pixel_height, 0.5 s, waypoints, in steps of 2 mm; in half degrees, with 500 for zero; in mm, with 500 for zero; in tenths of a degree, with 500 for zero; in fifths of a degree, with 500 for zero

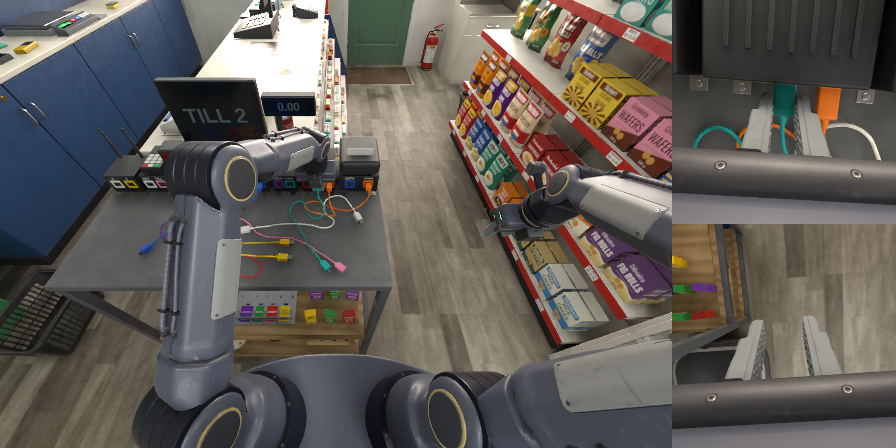R 381 495 368, -1 94 34, 100 0 1, 31. L -58 580 609, 0 94 33, 100 0 0, 17. Base. Head 0 52. Camera 1505, 0 79 62, 100 0 0

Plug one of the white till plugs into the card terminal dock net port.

R496231505500500500500 L317185463501500500515 B500500500 E500499
